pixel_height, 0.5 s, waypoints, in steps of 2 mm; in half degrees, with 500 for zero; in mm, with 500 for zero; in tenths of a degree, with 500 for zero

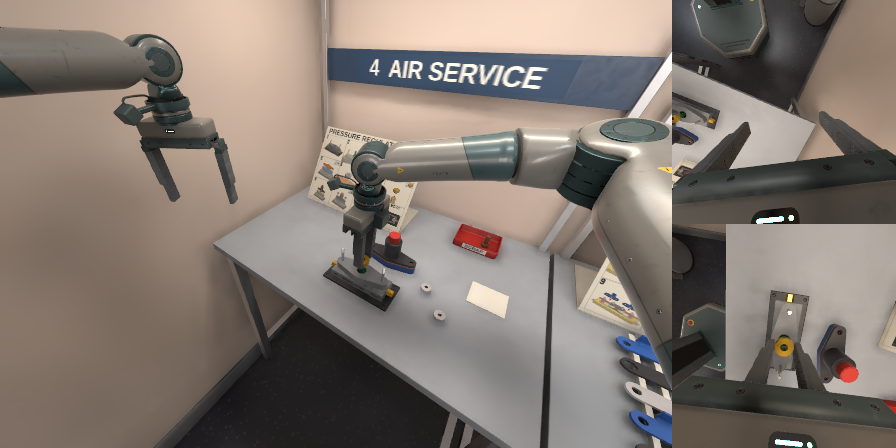R 70 455 455, 0 100 0, 59 0 81, 35. L -304 291 490, 0 100 0, -100 0 7, 128. Base. Camera 1403, 0 60 80, 100 0 0

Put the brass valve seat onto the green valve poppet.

R361265459499499500490 L202195556500500500500 B500500500
